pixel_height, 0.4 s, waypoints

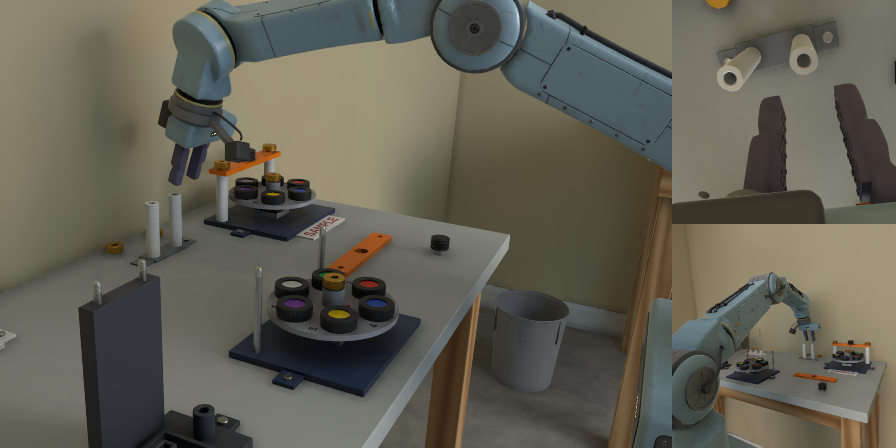R -203 251 917, -27 95 15, 45 -1 89, 28. Base. Camera 367, 2 32 95, 100 -5 0

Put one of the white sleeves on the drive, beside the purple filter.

R167178105501502503500 B500500500
